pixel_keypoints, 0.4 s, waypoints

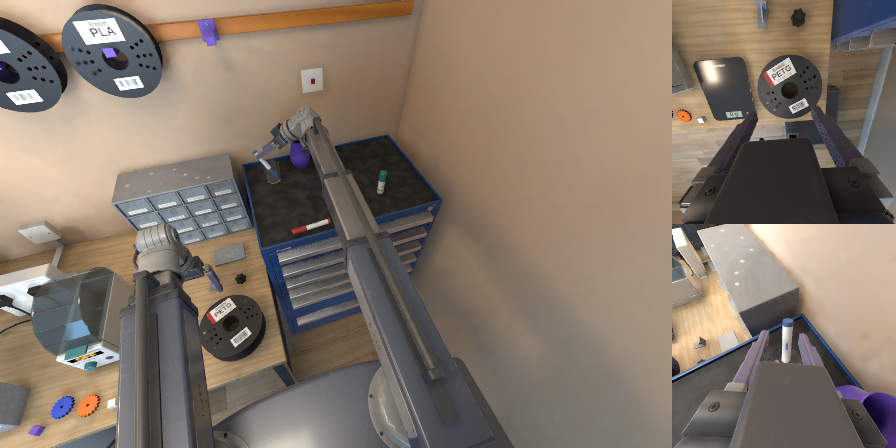R -267 -264 1007, -75 28 59, 25 -71 66, 44. L -363 186 747, 0 64 77, 94 -26 21, 80. Camera 1702, 0 -64 -77

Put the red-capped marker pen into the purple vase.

R457384476434409494445404490 L347567500
